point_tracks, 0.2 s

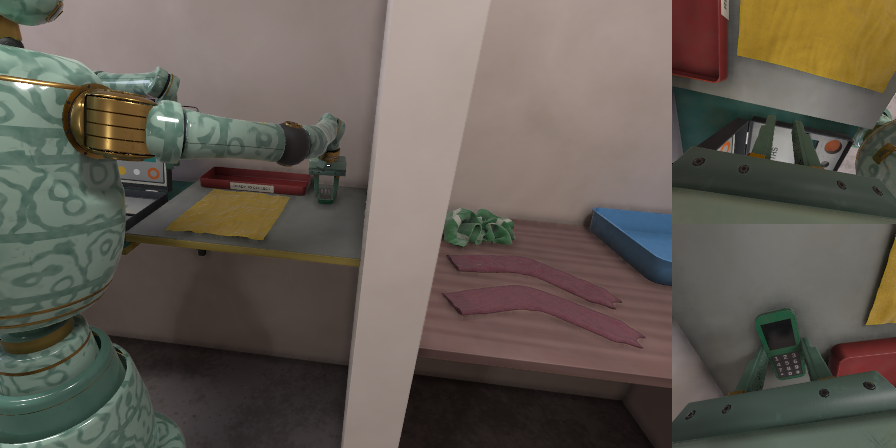R -33 -98 1189, -7 83 56, -100 -5 -6, 45. L -465 -173 1069, -6 90 42, -10 42 -90, 24. Base. Camera 499, 7 -90 -42
0: (327.0, 157.0, 1.121)
1: (335.0, 192.6, 1.191)
2: (314.3, 191.5, 1.187)
10: (166.2, 119.2, 1.018)
11: (167.8, 164.4, 1.049)
12: (175.4, 160.2, 1.089)
base: (0.000, 0.000, 0.000)

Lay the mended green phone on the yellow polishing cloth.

0: (326.0, 148.1, 1.108)
1: (333.1, 184.4, 1.178)
2: (313.9, 183.6, 1.172)
10: (166.1, 119.1, 1.018)
11: (167.6, 164.3, 1.049)
12: (175.3, 160.1, 1.088)
